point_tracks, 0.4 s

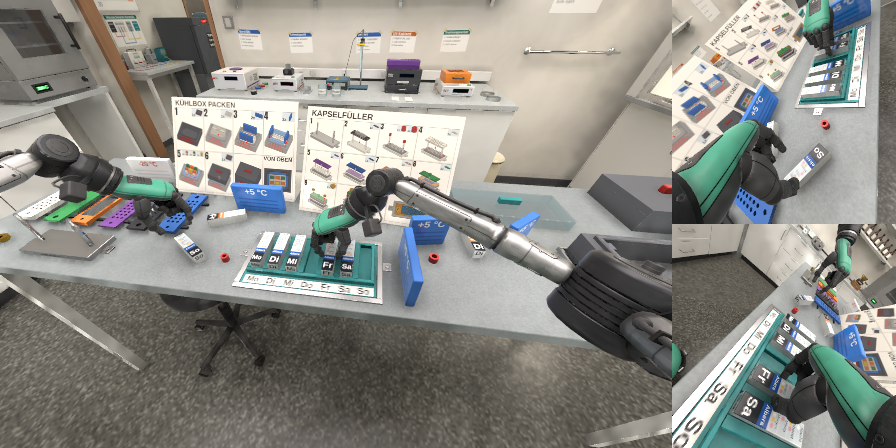R -13 69 573, 1 75 66, -99 -9 12, 14, tips 15 28 124, 15 68 125, 7 45 63, -10 42 56, -22 42 51. L -380 2 567, 1 76 65, -80 40 -45, 26, tips 15 -18 124, 15 -75 125, 7 -44 74, -10 -40 66, -22 -39 59. Base. Head 3 36. Camera 1342, 0 -75 -66
0: (328.1, 212.8, 0.493)
1: (336.4, 253.0, 0.571)
2: (322.4, 251.5, 0.574)
3: (0.015, 0.028, 0.124)
4: (0.015, 0.068, 0.125)
5: (0.007, 0.045, 0.063)
6: (-0.010, 0.042, 0.056)
7: (-0.022, 0.042, 0.051)
10: (146.7, 178.9, 0.489)
11: (162.2, 227.9, 0.556)
12: (183.9, 220.0, 0.577)
13: (0.015, -0.018, 0.124)
14: (0.015, -0.075, 0.125)
15: (0.007, -0.044, 0.074)
16: (-0.010, -0.040, 0.066)
17: (-0.022, -0.039, 0.059)
base: (0.000, 0.000, 0.000)
head: (0.051, 0.627)

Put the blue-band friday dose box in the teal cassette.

0: (328.3, 202.9, 0.478)
1: (337.0, 245.6, 0.555)
2: (322.1, 244.0, 0.560)
3: (0.015, 0.026, 0.124)
4: (0.016, 0.067, 0.125)
5: (0.007, 0.045, 0.064)
10: (147.7, 181.7, 0.491)
11: (163.3, 230.1, 0.559)
12: (184.7, 221.6, 0.581)
16: (-0.010, -0.041, 0.066)
17: (-0.021, -0.039, 0.059)
